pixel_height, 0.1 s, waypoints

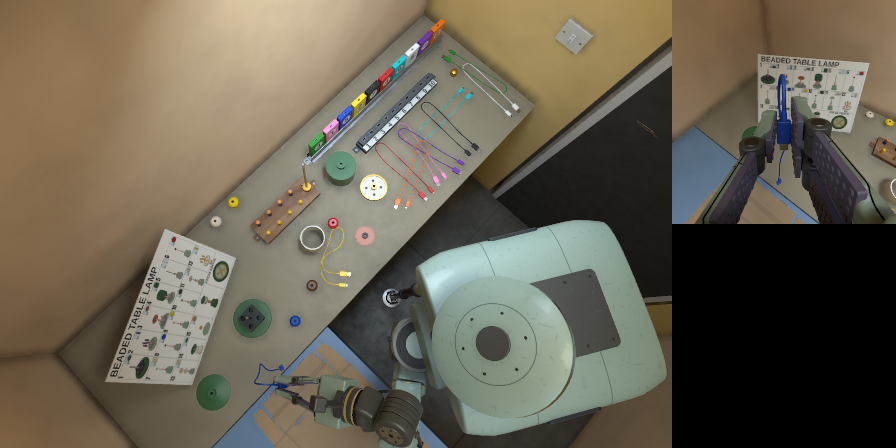R -90 915 -121, -84 52 14, 16 0 99, 12. Base. Camera 1440, 1 97 23, 100 -1 0

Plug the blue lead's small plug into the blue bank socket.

R284386525500499499495 B500500500
